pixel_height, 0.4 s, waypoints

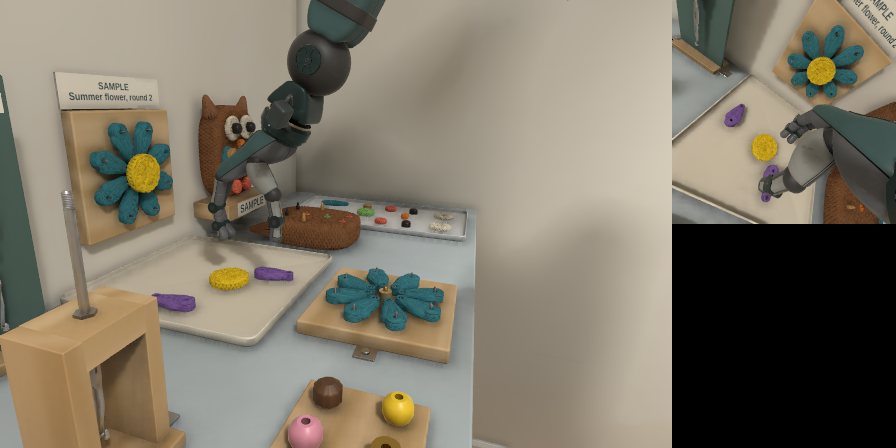R -113 177 545, 8 99 -10, -90 12 41, 68, tips 15 5 124, 21 88 126, 4 88 125. Base. Camera 259, 1 29 96, 100 -3 0

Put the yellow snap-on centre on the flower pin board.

R228241066510487509501t500500500i500500500m500500499 B500500500
